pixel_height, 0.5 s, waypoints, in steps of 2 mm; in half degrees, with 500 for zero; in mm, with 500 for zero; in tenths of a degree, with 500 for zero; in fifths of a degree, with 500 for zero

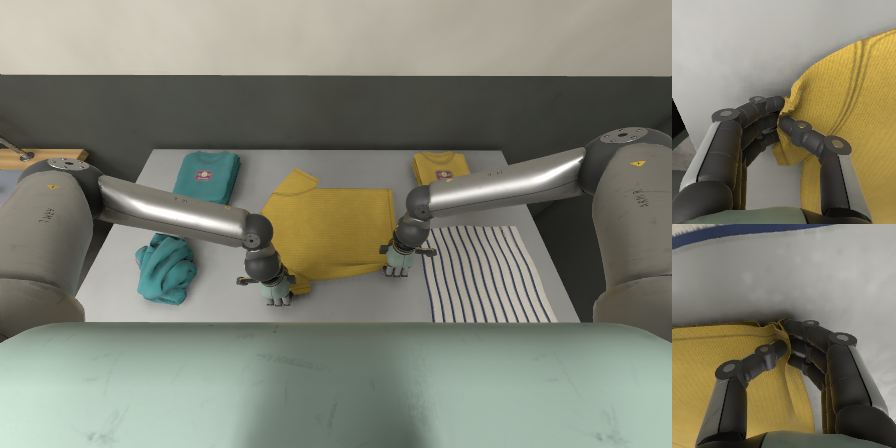R 179 734 270, 0 100 0, -2 0 -100, 0, tips 0 -5 139, 23 9 144, 0 13 145, -23 9 144. L -159 733 188, 0 100 0, 1 0 100, 0, tips 0 3 139, 23 -8 143, 0 -13 145, -23 -9 144. Base. Head 0 60. Camera 1550, 0 87 50, 100 0 0

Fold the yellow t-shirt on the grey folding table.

R391262407500500500499t500513495i500492499m500488497r500492498 L282288407500500500500t500490496i500507499m500512497r500507498 B500500500 E500499
